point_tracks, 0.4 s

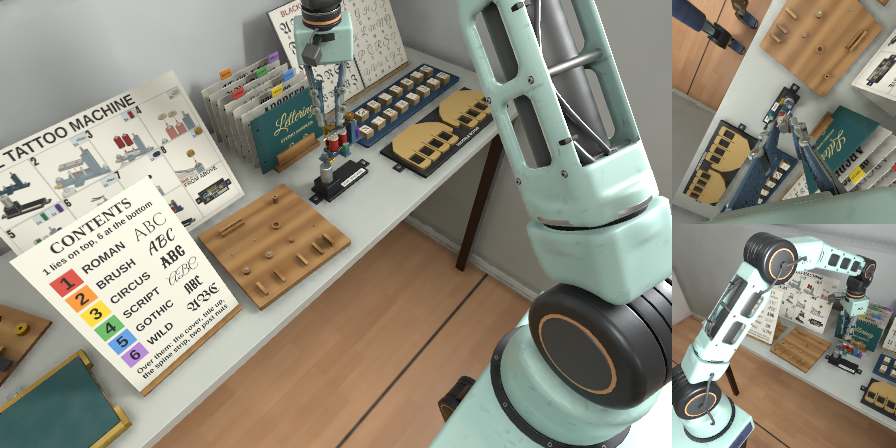R -13 -216 821, 5 64 77, -100 9 0, 22. Base. Camera 682, -5 -65 -76
0: (323.9, 55.4, 0.729)
1: (339.2, 112.1, 0.821)
2: (317.8, 114.0, 0.821)
base: (0.000, 0.000, 0.000)

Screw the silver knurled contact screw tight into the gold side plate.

0: (324.5, 54.8, 0.729)
1: (335.0, 107.5, 0.831)
2: (322.2, 118.4, 0.810)
